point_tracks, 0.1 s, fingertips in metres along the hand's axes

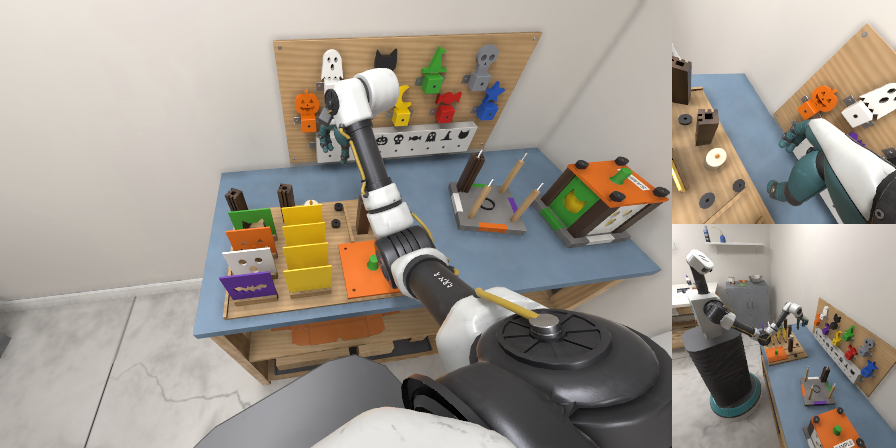R -2 -184 711, -1 63 78, -59 -63 51, 51, tips 15 14 124, 23 80 125, 6 80 125, -10 40 66, -21 39 60. Base. Head -29 49. Camera 642, 2 -63 -77
0: (334.7, 108.3, 0.617)
1: (342.6, 159.3, 0.693)
2: (326.6, 145.7, 0.728)
3 thumb: (0.015, 0.014, 0.124)
4 index: (0.023, 0.080, 0.125)
5 middle: (0.006, 0.080, 0.125)
6 ring: (-0.010, 0.040, 0.066)
7 little: (-0.021, 0.039, 0.060)
base: (0.000, 0.000, 0.000)
head: (-0.499, 0.851)

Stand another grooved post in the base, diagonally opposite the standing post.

0: (311.1, 113.1, 0.610)
1: (322.9, 163.5, 0.687)
2: (305.3, 150.8, 0.719)
4 index: (0.024, 0.079, 0.125)
7 little: (-0.022, 0.039, 0.060)
head: (-0.500, 0.848)
